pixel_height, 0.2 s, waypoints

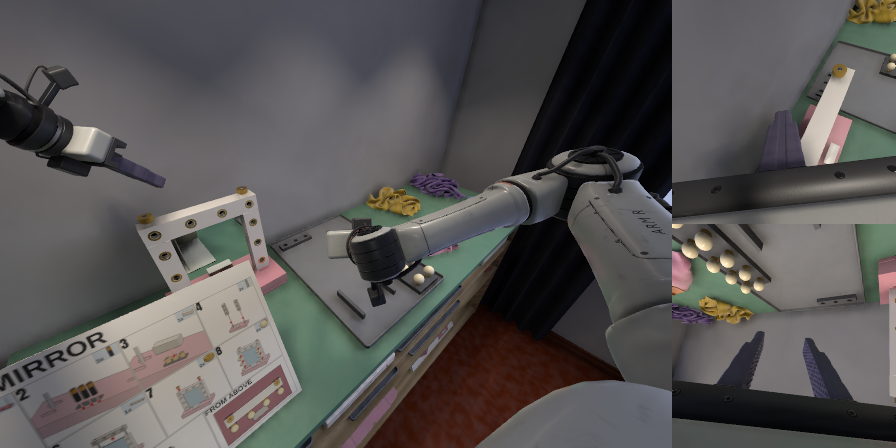R 40 332 462, -6 50 86, -100 0 -7, 56. L -397 201 483, 17 71 68, 97 0 -25, 0. Base. Head -30 33. Camera 566, 0 55 84, 100 0 0

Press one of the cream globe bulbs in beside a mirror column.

R351234234 L170187345509511496500 B500500500
